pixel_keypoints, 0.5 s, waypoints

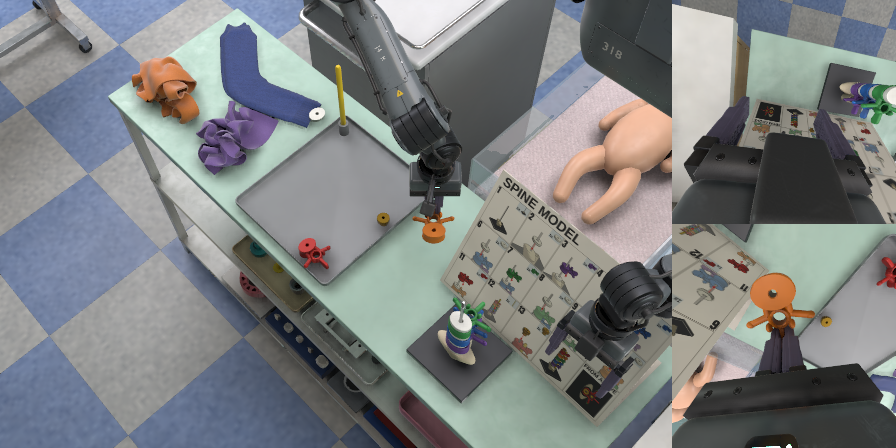R 192 -36 1560, 7 50 86, -100 0 8, 6. L 404 238 1313, -15 67 73, -68 -60 42, 94. Base. Camera 1504, -7 -52 -85

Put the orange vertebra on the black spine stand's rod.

R624472408625528412615521415 L768649500713677500768747500 B500500500
